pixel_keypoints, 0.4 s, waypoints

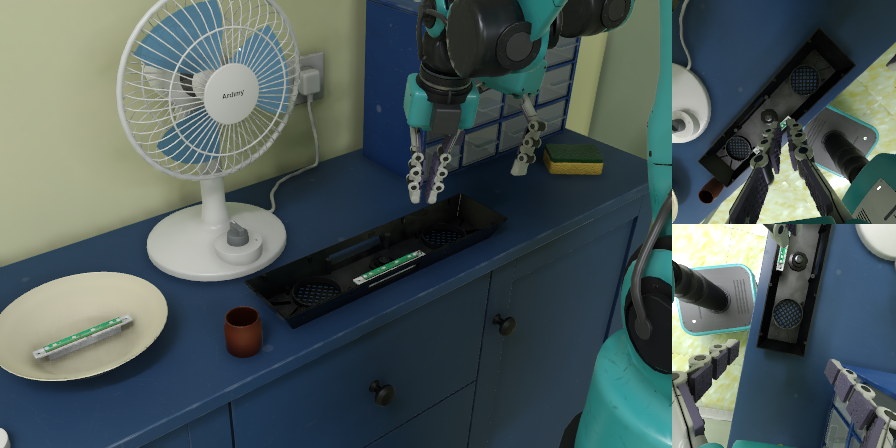R 224 -98 1095, -21 91 37, -60 -42 68, 116. L 120 -49 986, -7 76 65, 100 2 9, 9. Camera 599, 0 -86 -52

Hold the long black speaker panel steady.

R668294502679434502614386502 L600346508598456508574456508
